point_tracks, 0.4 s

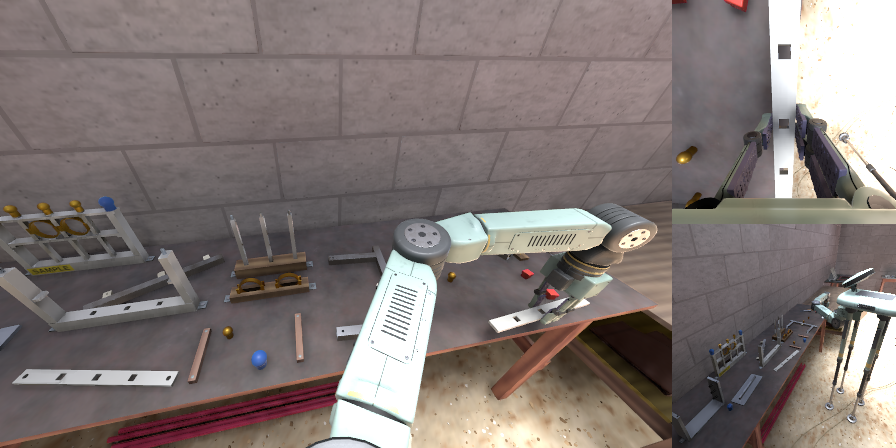R 509 209 549, 0 83 57, 26 54 -80, 27. Base. Head 4 35. Camera 559, 0 -82 -57
0: (572.0, 274.0, 0.481)
1: (533.5, 300.2, 0.568)
2: (552.8, 316.6, 0.530)
base: (0.000, 0.000, 0.000)
head: (0.072, 0.602)

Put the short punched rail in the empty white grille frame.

0: (575.1, 270.4, 0.475)
1: (541.0, 301.9, 0.551)
2: (549.3, 308.8, 0.535)
